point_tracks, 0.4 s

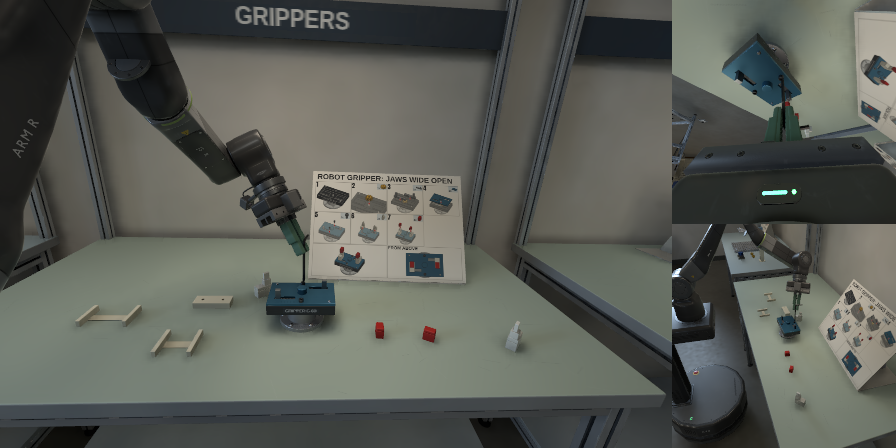R -73 51 632, 45 89 4, 45 -26 85, 5. Base. Camera 396, 4 -95 -32
0: (273.9, 196.0, 0.628)
1: (296.7, 249.3, 0.622)
2: (303.2, 245.5, 0.643)
base: (0.000, 0.000, 0.000)

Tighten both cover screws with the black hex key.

0: (273.7, 191.6, 0.625)
1: (297.4, 244.8, 0.621)
2: (302.7, 241.7, 0.638)
